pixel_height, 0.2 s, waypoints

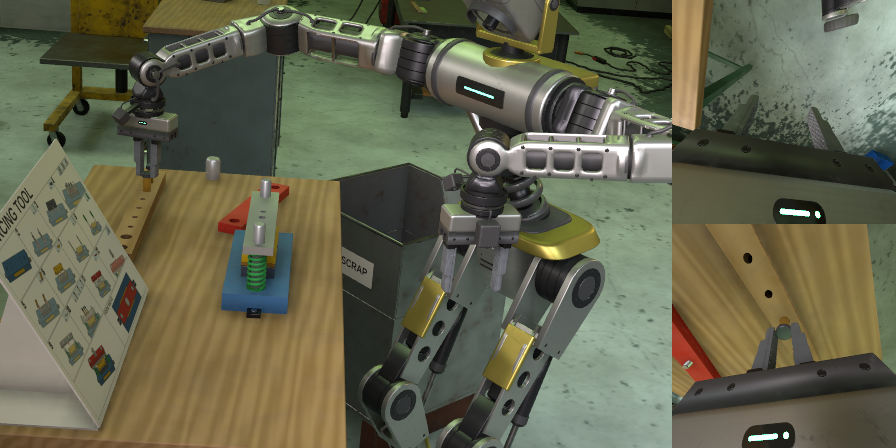R -327 761 2043, 0 100 -1, -97 0 26, 20. L 258 692 1468, 0 100 0, 98 0 22, 68. Base. Camera 833, 3 38 92, 100 -7 0

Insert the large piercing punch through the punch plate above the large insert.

R146166079500500500491 L470281142500500500500 B500500500
